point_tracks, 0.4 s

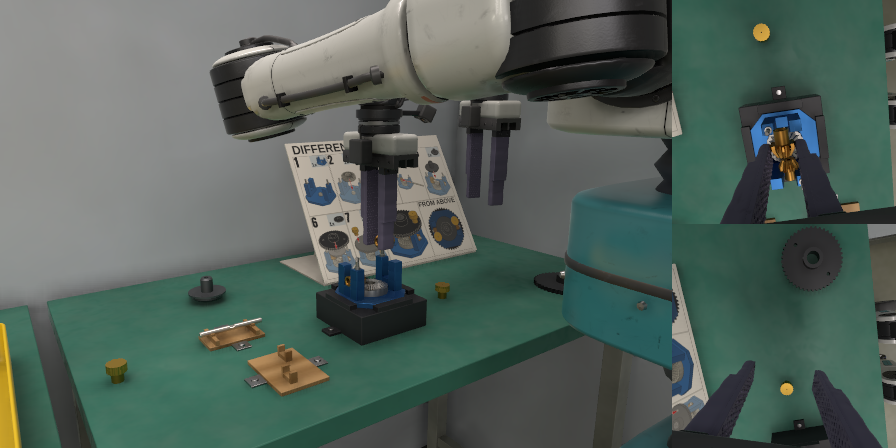R 268 -53 960, 1 97 23, 26 22 -94, 66. L 67 24 839, 1 97 23, 55 18 -82, 27. Base. Camera 351, -1 -97 -23
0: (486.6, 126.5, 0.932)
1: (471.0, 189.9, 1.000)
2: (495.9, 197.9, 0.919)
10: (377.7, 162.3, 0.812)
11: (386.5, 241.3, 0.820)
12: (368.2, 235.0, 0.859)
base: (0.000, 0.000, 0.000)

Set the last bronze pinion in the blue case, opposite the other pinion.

10: (377.2, 185.5, 0.820)
11: (380.6, 261.3, 0.839)
12: (372.9, 258.3, 0.855)
